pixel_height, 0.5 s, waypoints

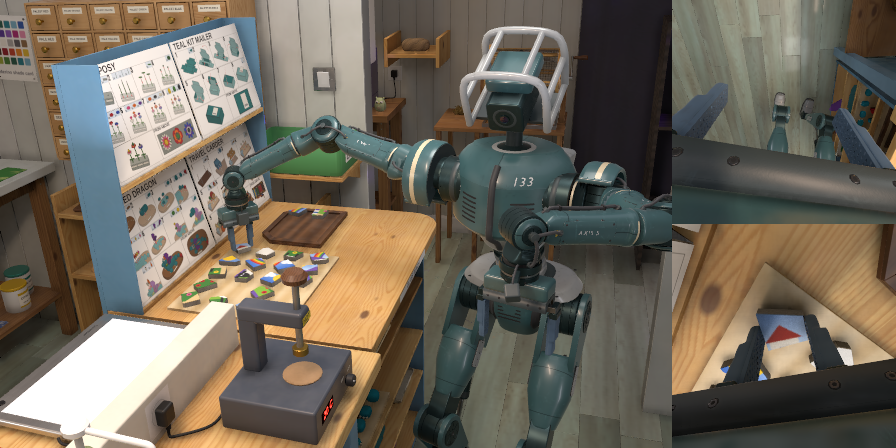R -325 851 1882, 0 100 0, 87 0 49, 43. L 280 676 1045, 0 100 0, -82 0 57, 110. Base. Camera 886, -2 39 92, 100 5 0

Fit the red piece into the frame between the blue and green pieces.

R255222076500483500496 L515336212 B501500500
